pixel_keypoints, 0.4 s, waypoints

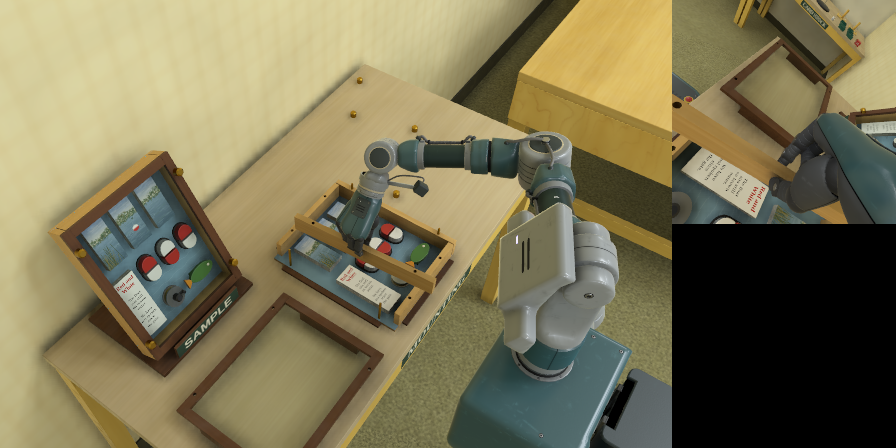R 58 54 1460, 1 62 79, -53 67 -52, 3, tips 15 33 124, 16 57 125, 6 45 63, -10 42 56, -22 42 51. Base. Camera 1326, 0 -63 -77

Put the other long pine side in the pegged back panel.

R495507515499551513494559516t501513496i502488496m500500500r500500500l500500500 B500500500
